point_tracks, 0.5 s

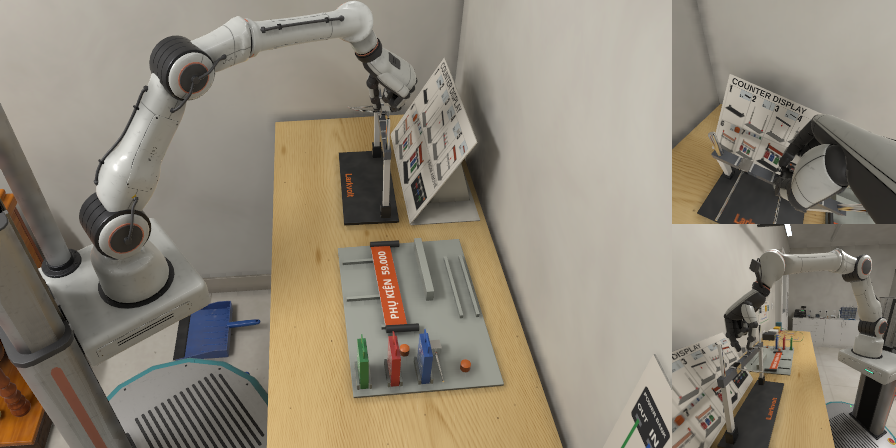R 126 -312 1632, -17 54 82, 98 13 12, 5, tips 18 50 176, 23 90 177, 9 64 89, -14 61 79, -31 59 72. Base. Camera 1168, -3 -73 -68
0: (394.5, 69.5, 1.533)
1: (378.4, 102.9, 1.630)
2: (387.9, 104.4, 1.633)
3: (0.018, 0.050, 0.176)
4: (0.023, 0.090, 0.177)
5: (0.009, 0.064, 0.089)
6: (-0.014, 0.061, 0.079)
7: (-0.031, 0.059, 0.072)
base: (0.000, 0.000, 0.000)

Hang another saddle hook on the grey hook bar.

0: (394.5, 71.3, 1.540)
1: (379.7, 104.8, 1.637)
2: (387.1, 106.1, 1.639)
3: (0.021, 0.066, 0.171)
4: (0.025, 0.074, 0.172)
5: (0.009, 0.063, 0.089)
6: (-0.015, 0.061, 0.079)
7: (-0.031, 0.059, 0.073)
